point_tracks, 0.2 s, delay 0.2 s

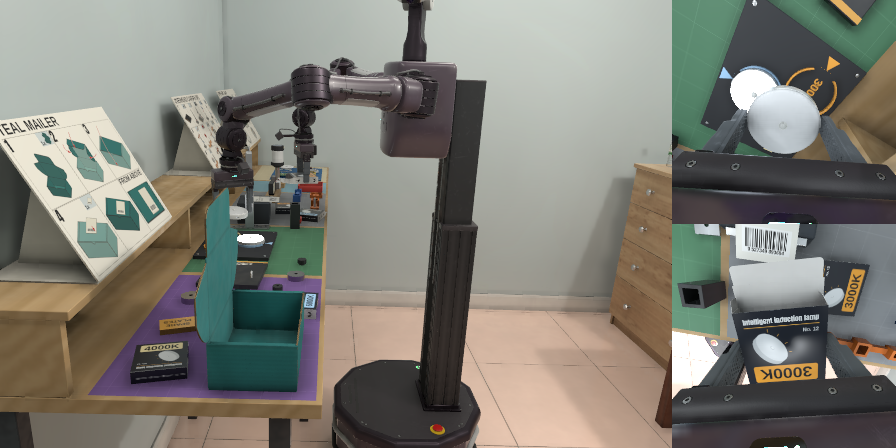R -118 -170 1857, -3 96 28, -29 -27 92, 88. L -296 -41 1498, -4 94 34, -89 12 -43, 83. Base. Camera 504, 3 -96 -28
0: (302.6, 141.7, 1.824)
1: (305.7, 178.3, 1.807)
2: (298.7, 172.6, 1.906)
10: (231.2, 168.2, 1.457)
11: (214.7, 210.7, 1.476)
12: (249.6, 206.8, 1.520)
base: (0.000, 0.000, 0.000)

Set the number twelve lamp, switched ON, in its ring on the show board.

0: (302.6, 141.6, 1.824)
1: (305.5, 178.0, 1.809)
2: (298.8, 172.6, 1.904)
10: (222.4, 173.2, 1.447)
11: (212.4, 218.8, 1.446)
12: (234.7, 209.0, 1.531)
